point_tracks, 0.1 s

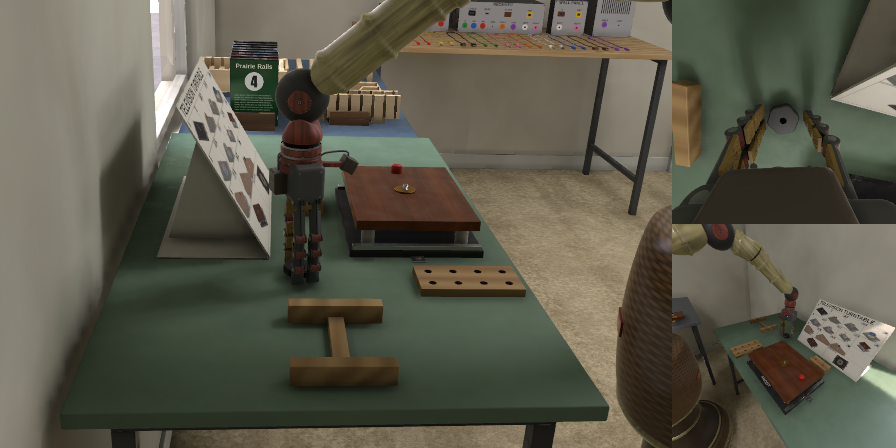R -63 63 1280, -4 92 38, -36 -37 85, 62. Base. Camera 577, 4 -92 -38
0: (298.8, 192.9, 1.234)
1: (305.0, 272.0, 1.245)
2: (289.1, 251.3, 1.315)
base: (0.000, 0.000, 0.000)

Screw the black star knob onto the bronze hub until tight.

0: (299.1, 194.8, 1.234)
1: (305.1, 273.8, 1.245)
2: (289.2, 253.1, 1.315)
